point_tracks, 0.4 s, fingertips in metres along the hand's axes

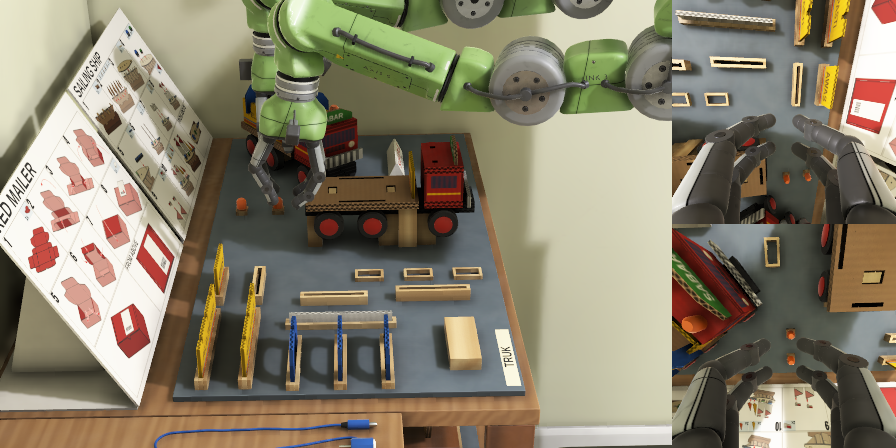R -94 -137 1804, 3 89 46, -1 46 -89, 28, tips 18 -22 147, 18 22 147, -18 22 147, -18 -22 147. L -72 -46 1604, -11 88 46, -99 -11 -4, 18, tips 18 17 147, 18 -17 147, -18 -17 147, -18 17 147. Base. Camera 833, -3 -89 -46
0: (272.5, 67.0, 1.749)
1: (277.3, 132.2, 1.825)
2: (275.7, 143.9, 1.783)
3 thumb: (0.018, -0.022, 0.147)
4 index: (0.018, 0.022, 0.147)
5 middle: (-0.018, 0.022, 0.147)
6 ring: (-0.018, -0.022, 0.147)
10: (292.8, 113.4, 1.550)
11: (271.7, 189.7, 1.604)
12: (298.0, 192.5, 1.605)
13 thumb: (0.018, 0.017, 0.147)
14 index: (0.018, -0.017, 0.147)
15 middle: (-0.018, -0.017, 0.147)
16 ring: (-0.018, 0.017, 0.147)
base: (0.000, 0.000, 0.000)

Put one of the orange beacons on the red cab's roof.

0: (262.1, 111.2, 1.769)
1: (267.0, 174.0, 1.845)
2: (265.2, 186.4, 1.802)
10: (241.9, 146.5, 1.532)
11: (214.4, 220.3, 1.584)
12: (240.9, 225.3, 1.587)
13 thumb: (0.018, 0.016, 0.147)
14 index: (0.018, -0.018, 0.147)
15 middle: (-0.018, -0.018, 0.147)
